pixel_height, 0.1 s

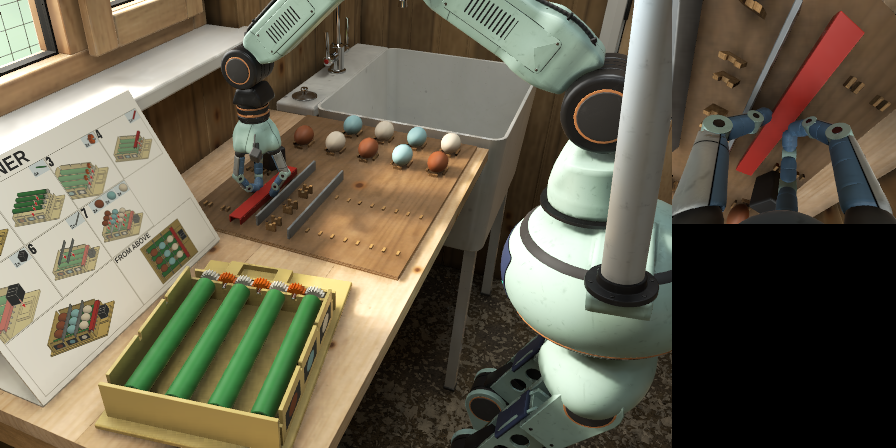R -146 623 1086, 4 100 -2, -91 5 41, 17, tips 0 -24 146, 4 12 140, -6 12 141. Base. Camera 650, 0 55 84, 100 0 0

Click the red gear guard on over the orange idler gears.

R261186030500500500485t500530482i482480483m519481482
